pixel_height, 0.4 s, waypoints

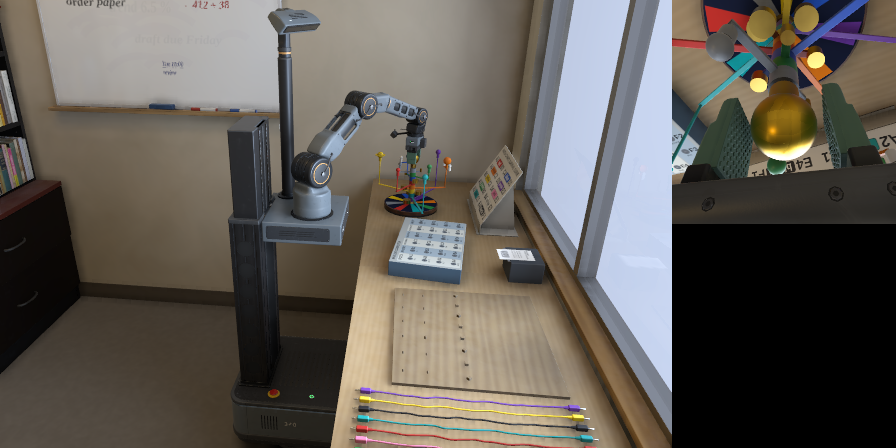R 338 671 2224, 0 100 0, 39 0 92, 54. Base. Camera 896, 0 40 92, 100 -1 0

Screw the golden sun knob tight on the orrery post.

R413158225500400500500 B500500500
